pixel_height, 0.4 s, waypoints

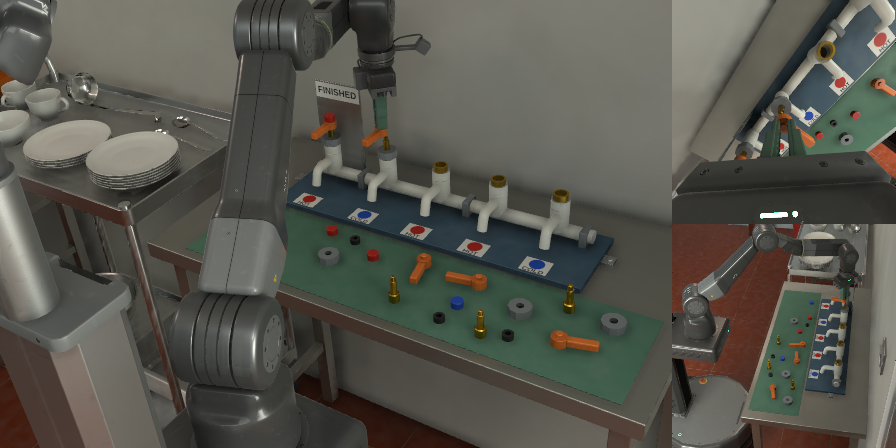R 21 720 1444, 0 100 0, 15 0 -99, 10. Base. Camera 894, -5 55 83, 100 9 0

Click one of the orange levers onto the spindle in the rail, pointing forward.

R385120171500502500490 B500500500
